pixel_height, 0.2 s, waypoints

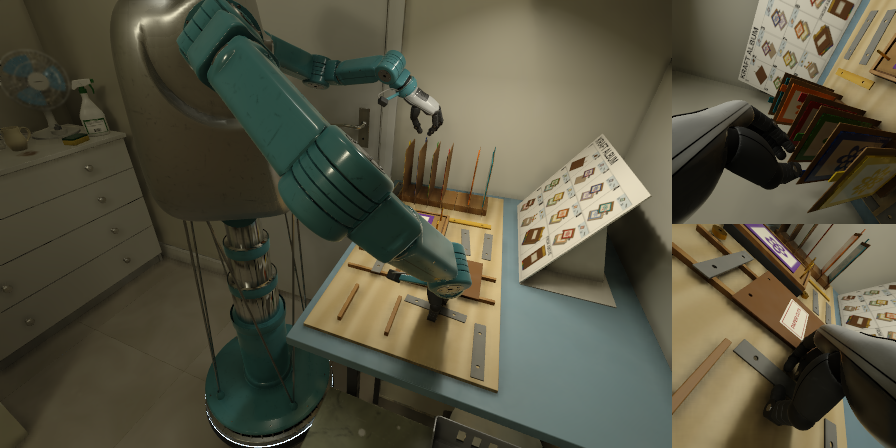R 213 535 519, 0 100 0, 50 0 87, 12, tips 17 28 106, 17 67 108, 6 43 74. L 277 298 1047, 18 91 38, -91 1 41, 15, tips 16 -32 124, 21 -62 125, 4 -62 125. Base. Camera 540, 0 52 85, 100 1 0

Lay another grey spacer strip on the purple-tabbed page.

R435309005500500500501t500499500i500501500m500500500 L423136220500500499501t500500500i500500500m500500500
